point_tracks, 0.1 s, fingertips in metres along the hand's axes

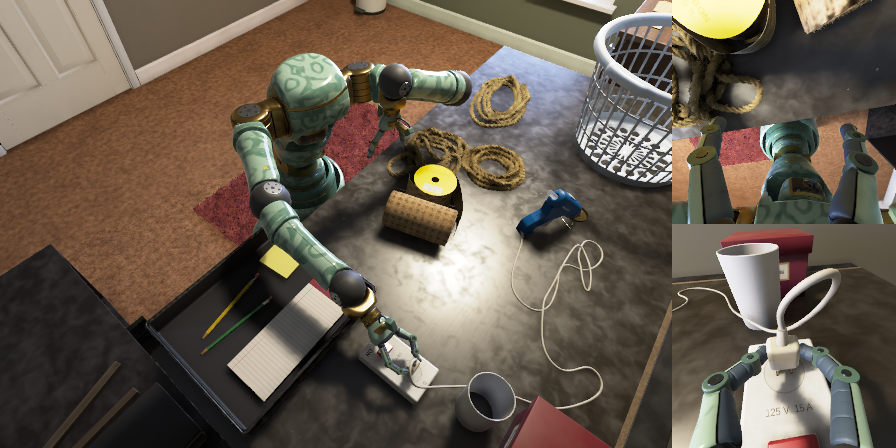R 132 246 699, 65 75 -15, -72 54 -43, 18, tips 0 -15 96, 0 14 96. L 119 -183 938, 0 60 80, -82 46 -34, 83, tips 0 50 96, 0 -49 97. Camera 764, 0 -61 -79
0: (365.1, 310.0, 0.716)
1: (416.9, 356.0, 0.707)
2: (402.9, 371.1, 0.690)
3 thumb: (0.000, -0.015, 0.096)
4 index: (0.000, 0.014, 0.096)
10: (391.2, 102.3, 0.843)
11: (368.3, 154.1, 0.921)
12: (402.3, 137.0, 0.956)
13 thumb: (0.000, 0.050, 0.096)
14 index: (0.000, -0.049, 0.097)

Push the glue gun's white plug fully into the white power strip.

0: (364.7, 310.7, 0.717)
1: (413.7, 359.5, 0.705)
2: (405.2, 368.6, 0.695)
3 thumb: (0.000, 0.001, 0.089)
4 index: (0.000, -0.011, 0.083)
10: (391.2, 102.3, 0.843)
11: (368.3, 154.1, 0.921)
12: (402.2, 137.0, 0.956)
